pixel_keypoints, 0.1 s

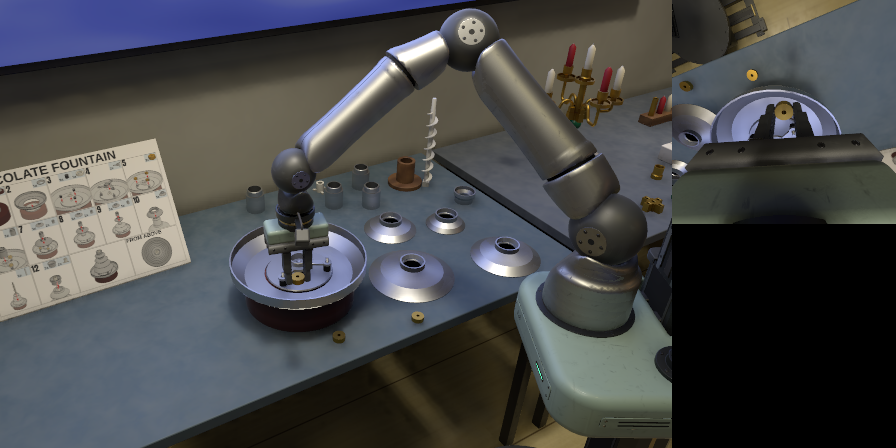R -73 98 1159, -1 84 54, -96 14 -23, 25. Base. Camera 874, 1 -84 -54

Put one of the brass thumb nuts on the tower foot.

R449480533459554531445560531 B500500500
